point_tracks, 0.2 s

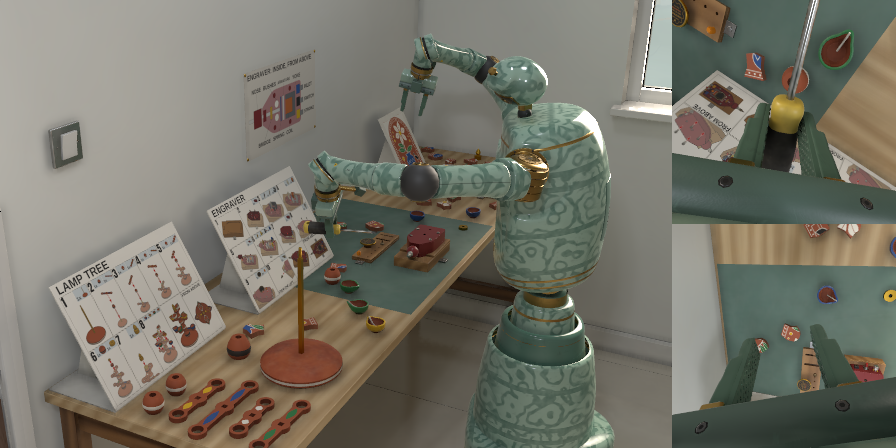R 242 -365 2775, -16 82 55, 95 27 -12, 48. L -12 14 2366, 7 74 66, -23 66 -72, 27. Base. Camera 1079, 1 -93 -38
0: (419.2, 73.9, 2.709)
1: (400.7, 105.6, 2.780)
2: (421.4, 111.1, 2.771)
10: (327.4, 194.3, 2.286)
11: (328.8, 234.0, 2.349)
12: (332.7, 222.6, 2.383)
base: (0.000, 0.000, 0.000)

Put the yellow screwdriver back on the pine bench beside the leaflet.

0: (419.2, 73.9, 2.710)
1: (400.7, 105.4, 2.781)
2: (421.4, 110.9, 2.773)
10: (320.3, 200.1, 2.271)
11: (323.1, 240.8, 2.328)
12: (322.8, 232.4, 2.358)
